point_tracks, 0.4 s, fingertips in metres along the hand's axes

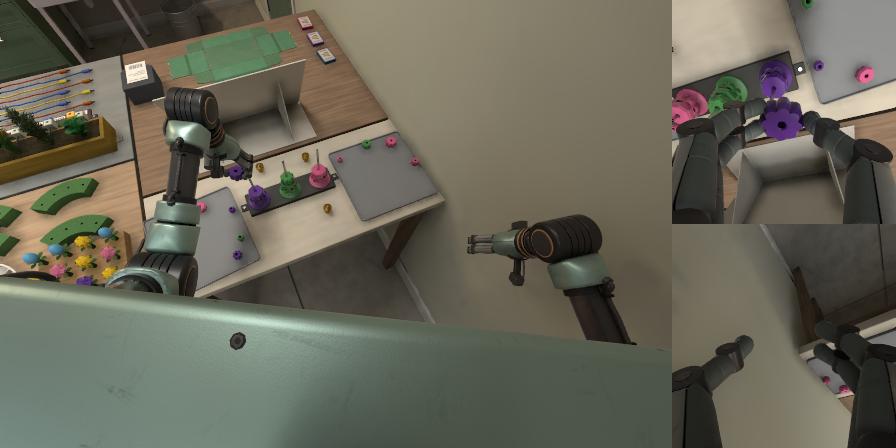R 374 58 688, 3 14 99, -99 -10 5, 57, tips 0 -38 146, 12 36 147, -12 36 146. L -266 -137 746, 0 33 94, -100 5 -2, 33, tips 0 26 145, 12 -24 147, -12 -26 147. Base. Camera 815, 0 -44 -90
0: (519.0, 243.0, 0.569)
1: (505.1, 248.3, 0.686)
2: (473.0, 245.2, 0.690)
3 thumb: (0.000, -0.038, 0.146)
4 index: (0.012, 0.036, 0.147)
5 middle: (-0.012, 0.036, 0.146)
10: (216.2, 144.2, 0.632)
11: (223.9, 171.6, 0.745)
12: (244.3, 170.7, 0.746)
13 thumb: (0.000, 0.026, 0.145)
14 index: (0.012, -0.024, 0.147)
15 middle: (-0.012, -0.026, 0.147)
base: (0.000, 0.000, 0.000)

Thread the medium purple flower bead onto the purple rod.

0: (519.0, 243.1, 0.569)
1: (505.2, 248.4, 0.686)
2: (472.7, 245.2, 0.690)
5 middle: (-0.012, 0.037, 0.146)
10: (226.1, 138.7, 0.647)
11: (235.0, 166.1, 0.760)
12: (249.5, 165.5, 0.760)
13 thumb: (0.000, 0.014, 0.142)
14 index: (0.012, -0.016, 0.144)
15 middle: (-0.012, -0.016, 0.144)
base: (0.000, 0.000, -0.001)
